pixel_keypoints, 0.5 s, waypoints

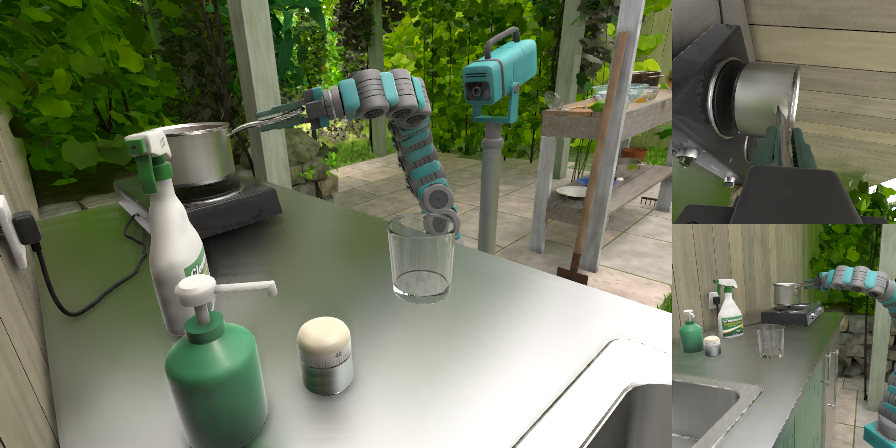R -156 -221 858, -97 22 6, -23 -91 -35, 18. Camera 1222, -8 -93 -36

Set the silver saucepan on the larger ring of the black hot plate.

R482338510429359503427345511
